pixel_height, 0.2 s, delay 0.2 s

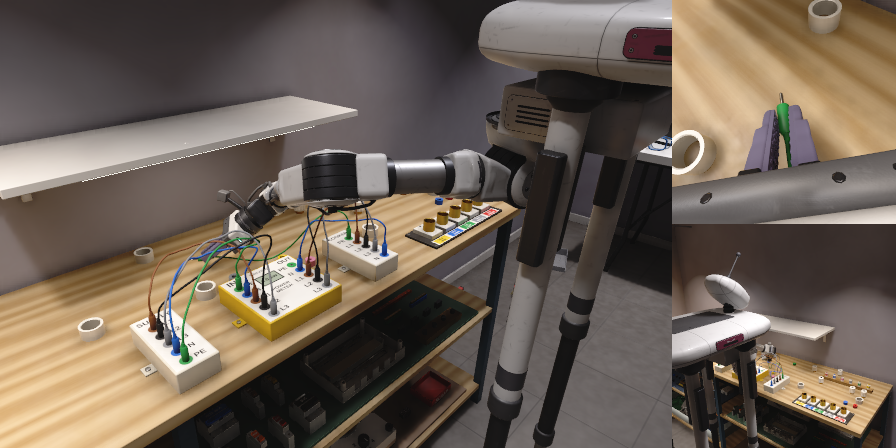R -315 568 1007, -78 62 -11, -16 -3 99, 12. Base. Camera 611, 0 43 90, 100 0 0

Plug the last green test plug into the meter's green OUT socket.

R225239104527482459489 B500500500
